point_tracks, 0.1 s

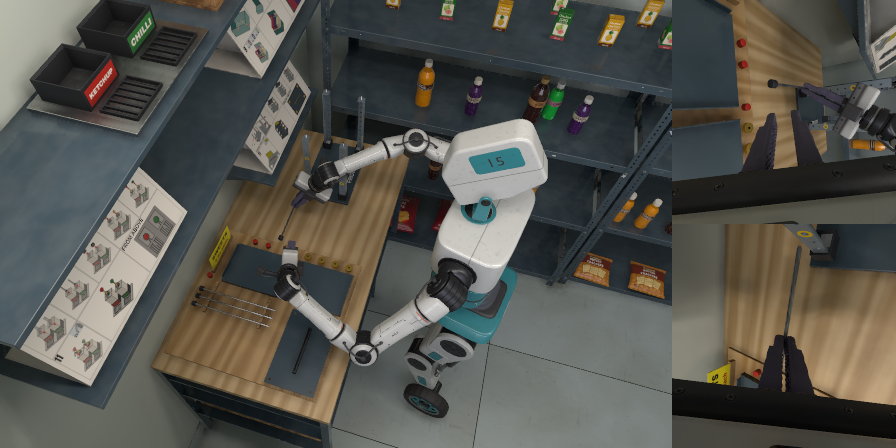R -147 -76 1982, -47 35 81, 83 48 27, 5. L -148 80 1800, -3 -40 91, 9 -91 -40, 22. Base. Camera 1727, -1 -55 -83
0: (309.1, 189.1, 1.885)
1: (292.0, 200.6, 1.978)
2: (297.8, 203.9, 1.985)
10: (288.7, 264.1, 1.691)
11: (290.9, 241.4, 1.792)
12: (290.2, 252.6, 1.809)
base: (0.000, 0.000, 0.000)

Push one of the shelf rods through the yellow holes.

0: (309.2, 188.9, 1.885)
1: (292.6, 200.8, 1.979)
2: (297.2, 203.5, 1.984)
10: (287.3, 264.3, 1.697)
11: (291.4, 241.0, 1.797)
12: (288.8, 251.8, 1.814)
